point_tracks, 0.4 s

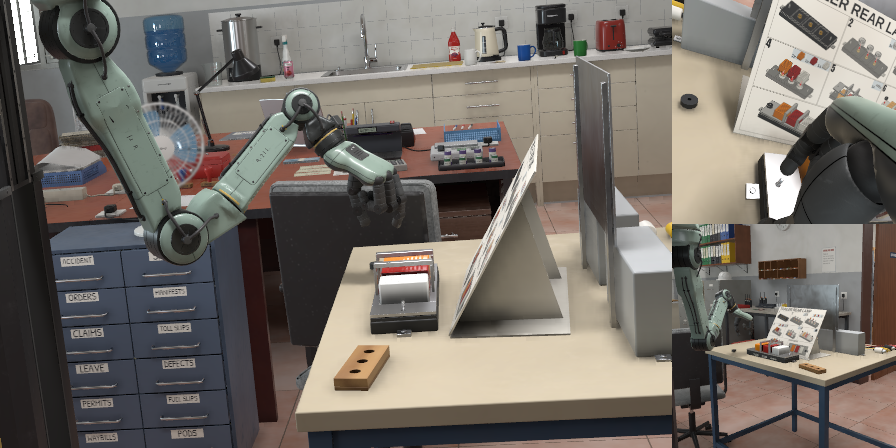R 86 -11 2174, 18 93 33, 84 3 -54, 31, tips 19 21 149, 20 91 150, 8 53 89, -13 48 80. Base. Camera 557, -9 -98 -20
0: (368.9, 159.0, 2.134)
1: (368.0, 217.0, 2.188)
2: (390.7, 217.8, 2.160)
3: (0.019, 0.021, 0.149)
4: (0.020, 0.091, 0.150)
5: (0.008, 0.053, 0.089)
6: (-0.013, 0.048, 0.080)
base: (0.000, 0.000, 0.000)

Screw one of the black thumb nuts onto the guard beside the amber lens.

0: (369.3, 158.8, 2.182)
1: (362.7, 218.1, 2.222)
2: (387.9, 217.4, 2.207)
3: (0.020, 0.021, 0.148)
